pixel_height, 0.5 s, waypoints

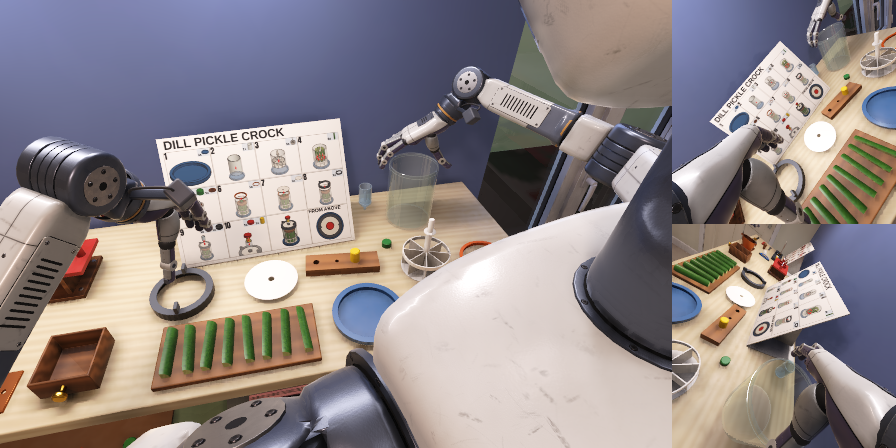R 182 464 783, 0 100 -1, -100 0 7, 96, tips 15 -32 110, 21 126 110, 4 129 109, -12 127 108, -30 122 87. L -243 388 424, 0 100 0, -16 0 -99, 96, tips 15 12 123, 21 -106 124, 4 -106 125, -13 -107 122, -28 -104 102. Base. Camera 621, -1 63 78, 100 2 0

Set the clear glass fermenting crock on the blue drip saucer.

R413169151500500500500t500500500i500500500m500497503r500500500l501499502 L187247232 B500500500
